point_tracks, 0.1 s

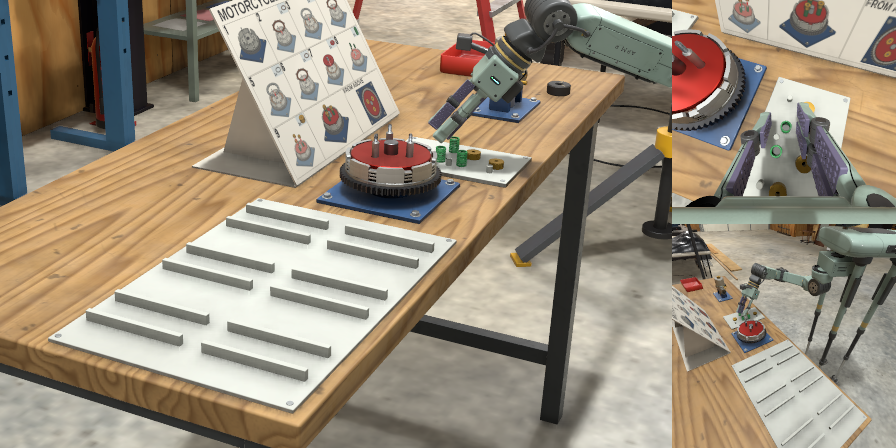R 178 -158 1787, -63 68 38, 13 -39 91, 32. Base. Camera 626, 2 -92 -40
0: (494.2, 72.4, 1.741)
1: (443.2, 131.3, 1.764)
2: (444.6, 121.4, 1.811)
base: (0.000, 0.000, 0.000)

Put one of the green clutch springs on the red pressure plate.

0: (493.9, 74.0, 1.743)
1: (443.1, 132.9, 1.765)
2: (444.5, 122.9, 1.813)
